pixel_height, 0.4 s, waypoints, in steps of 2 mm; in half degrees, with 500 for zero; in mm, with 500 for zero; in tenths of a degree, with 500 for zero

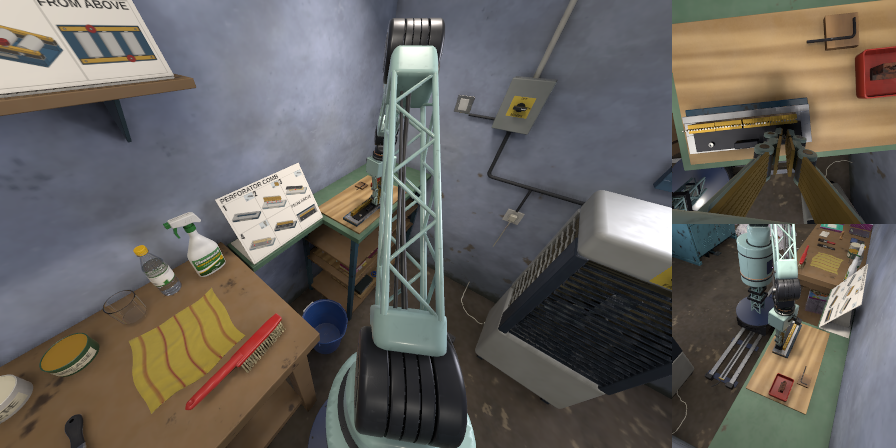R 216 684 991, 1 100 -1, 82 0 58, 7. Base. Camera 1600, 0 65 76, 100 0 0

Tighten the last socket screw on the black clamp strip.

R375199459500558500493 B500500500
